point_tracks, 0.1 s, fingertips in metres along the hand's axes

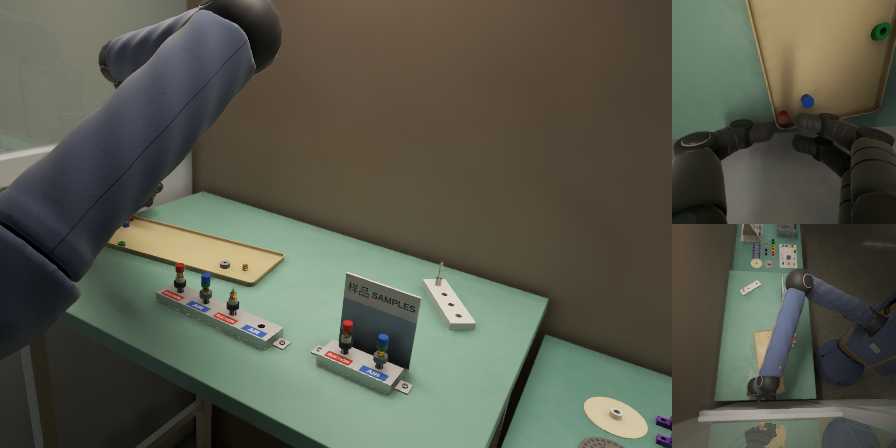R -481 -32 1232, -25 90 37, -55 18 -81, 21, tips 0 -23 158, 15 21 160, -15 21 160. Base. Camera 501, 9 -92 -37
0: (132.7, 160.6, 1.188)
1: (134.7, 207.9, 1.249)
2: (119.3, 210.8, 1.216)
3 thumb: (0.000, -0.023, 0.158)
4 index: (0.015, 0.021, 0.160)
5 middle: (-0.015, 0.021, 0.160)
base: (0.000, 0.000, 0.000)

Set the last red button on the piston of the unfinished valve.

0: (132.3, 162.4, 1.191)
1: (134.4, 209.6, 1.252)
2: (119.0, 212.5, 1.219)
base: (0.000, 0.000, -0.001)
